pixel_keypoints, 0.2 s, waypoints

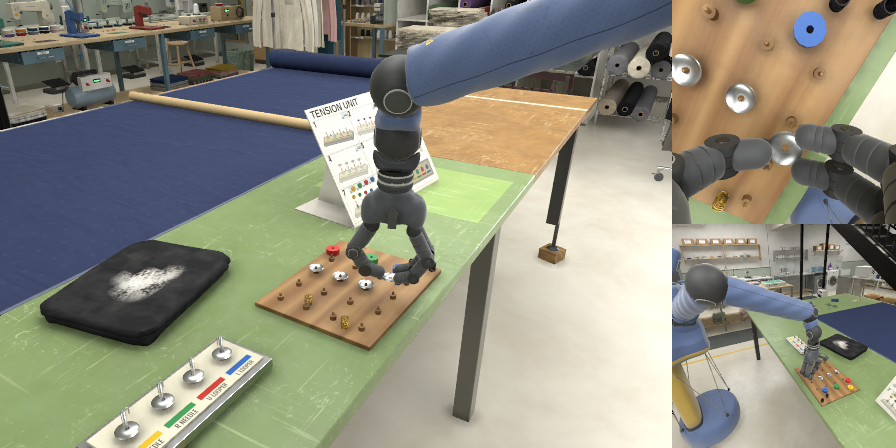R 98 97 992, -1 90 43, 99 7 -13, 16, tips 0 -21 158, 15 18 159, -15 17 160. Base. Camera 1422, 0 -90 -43

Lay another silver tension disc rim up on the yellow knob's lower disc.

R539482461528575462545576464t500501499i500499500m500498499 B500500500
